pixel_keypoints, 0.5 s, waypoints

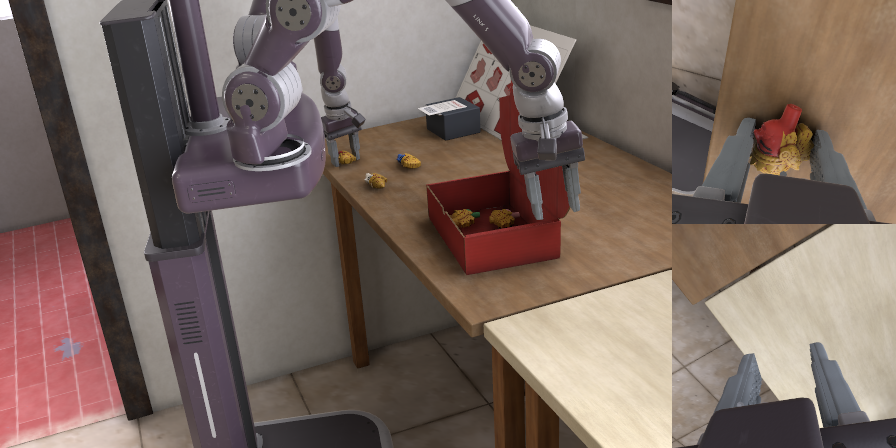R 337 -29 1215, 24 87 42, 97 -22 -10, 45. L 25 -175 2081, 14 85 51, 90 -33 29, 50. Base. Camera 754, -11 -90 -43

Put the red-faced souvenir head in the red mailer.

R706364500 L501324495518381495497391496 B500500500
